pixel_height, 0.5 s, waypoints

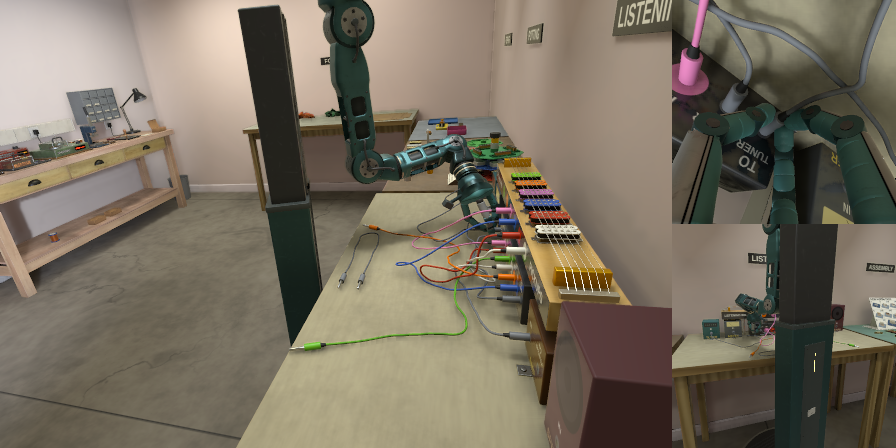R 382 461 998, 35 92 -15, 13 12 99, 7, tips 0 -18 153, 8 5 149, -7 4 150. Base. Camera 505, -4 38 92, 100 10 0

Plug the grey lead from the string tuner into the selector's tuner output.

R493226045500499499505t500527485i480489484m524486481 B500500500
